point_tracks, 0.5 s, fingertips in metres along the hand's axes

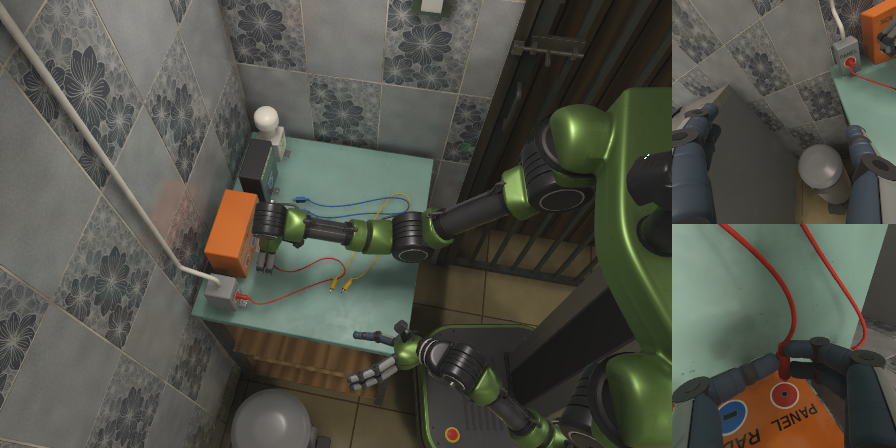R -182 111 1454, -17 74 65, -12 64 -76, 5, tips 0 -13 128, 12 9 130, -12 11 130. L 47 295 1206, -96 19 21, 9 -49 87, 126, tips 0 75 145, 12 -74 147, -12 -74 147. Base. Camera 2156, -2 -46 -89
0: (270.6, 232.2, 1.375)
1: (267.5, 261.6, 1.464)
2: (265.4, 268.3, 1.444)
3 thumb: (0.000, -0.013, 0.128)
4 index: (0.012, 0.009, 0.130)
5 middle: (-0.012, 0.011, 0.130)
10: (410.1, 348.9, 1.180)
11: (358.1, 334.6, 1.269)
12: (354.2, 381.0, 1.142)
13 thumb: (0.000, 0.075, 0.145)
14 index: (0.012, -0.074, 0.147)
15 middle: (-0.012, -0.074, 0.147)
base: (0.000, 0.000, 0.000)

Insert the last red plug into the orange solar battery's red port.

0: (261.3, 232.1, 1.378)
1: (258.6, 261.9, 1.465)
2: (256.4, 267.1, 1.450)
3 thumb: (0.000, -0.006, 0.124)
4 index: (0.012, 0.003, 0.127)
5 middle: (-0.012, 0.004, 0.127)
10: (410.0, 348.9, 1.181)
11: (358.0, 334.5, 1.269)
12: (354.1, 381.0, 1.142)
